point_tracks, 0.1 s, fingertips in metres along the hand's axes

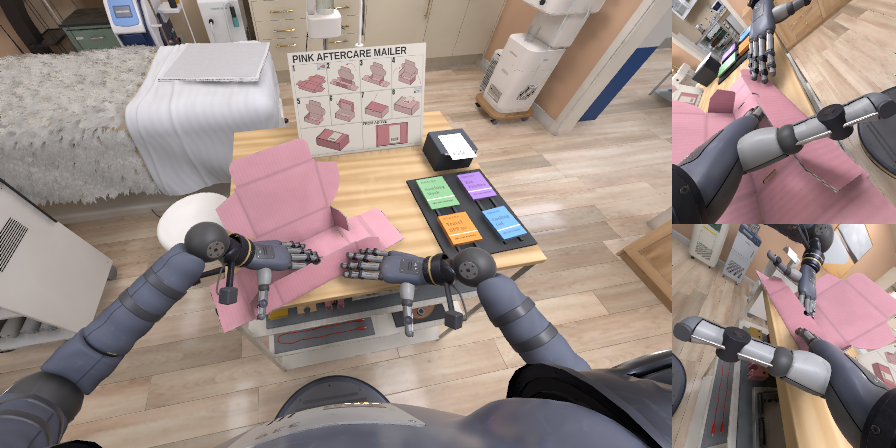R 111 154 651, -21 51 84, -94 -35 -2, 96, tips 122 3 32, 27 144 97, 4 153 102, -21 151 89, -40 123 85. L -140 135 657, -7 59 81, -94 23 -24, 96, tips 122 -1 31, 28 -144 95, 4 -158 96, -15 -146 96, -39 -123 85. Base. Head -8 54. Camera 1482, 0 -59 -81
0: (402.0, 268.4, 0.551)
1: (403.5, 294.9, 0.652)
2: (358.7, 278.3, 0.650)
3 thumb: (0.122, 0.003, 0.032)
4 index: (0.027, 0.144, 0.097)
5 middle: (0.004, 0.153, 0.102)
6 ring: (-0.021, 0.151, 0.089)
7 little: (-0.040, 0.123, 0.085)
10: (271.7, 253.9, 0.561)
11: (253.5, 285.1, 0.643)
12: (300.9, 272.0, 0.671)
13 thumb: (0.122, -0.001, 0.031)
14 index: (0.028, -0.144, 0.095)
15 middle: (0.004, -0.158, 0.096)
16 ring: (-0.015, -0.146, 0.096)
17 little: (-0.039, -0.123, 0.085)
base: (0.000, 0.000, 0.000)
head: (-0.141, 0.944)

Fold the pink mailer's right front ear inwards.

0: (399.6, 267.0, 0.558)
1: (403.4, 294.7, 0.656)
2: (358.4, 278.7, 0.657)
3 thumb: (0.122, 0.001, 0.031)
4 index: (0.027, 0.144, 0.096)
5 middle: (0.005, 0.153, 0.102)
6 ring: (-0.021, 0.145, 0.097)
7 little: (-0.039, 0.123, 0.085)
10: (278.0, 258.5, 0.570)
11: (254.3, 288.2, 0.646)
12: (302.0, 279.1, 0.679)
14 index: (0.022, -0.138, 0.102)
15 middle: (0.014, -0.149, 0.106)
16 ring: (-0.026, -0.141, 0.101)
